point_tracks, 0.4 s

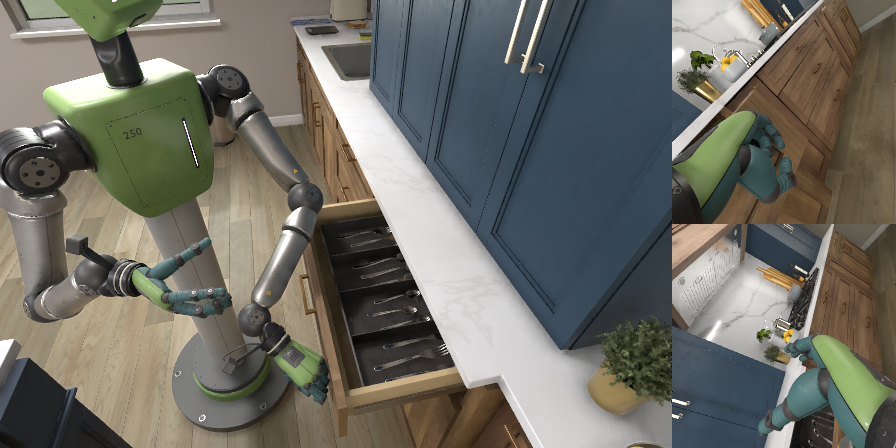R -211 75 618, 90 -40 18, 42 68 -60, 96, tips 15 -12 123, 21 106 124, 4 106 125, -13 107 122, -28 104 102. L -47 388 812, 34 82 47, -72 -9 69, 6, tips 18 -32 106, 18 -62 108, 6 -44 74, -10 -40 66, -21 -39 59. Camera 866, -1 -75 -67
0: (141.0, 297.9, 0.596)
1: (204.0, 242.6, 0.652)
2: (219.1, 294.1, 0.583)
3: (0.015, -0.012, 0.123)
4: (0.021, 0.106, 0.124)
5: (0.004, 0.106, 0.125)
6: (-0.013, 0.107, 0.122)
7: (-0.028, 0.104, 0.102)
10: (292.7, 362.4, 0.756)
11: (310.0, 394.2, 0.821)
12: (317.8, 399.0, 0.804)
13: (0.018, -0.032, 0.106)
14: (0.018, -0.062, 0.108)
15: (0.006, -0.044, 0.074)
16: (-0.010, -0.040, 0.066)
17: (-0.021, -0.039, 0.059)

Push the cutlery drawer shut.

0: (141.2, 297.8, 0.596)
1: (204.2, 242.5, 0.652)
2: (219.3, 294.0, 0.583)
10: (336.4, 349.8, 0.791)
11: (356.7, 380.5, 0.852)
12: (364.7, 384.1, 0.833)
13: (0.017, -0.032, 0.106)
17: (-0.021, -0.039, 0.060)
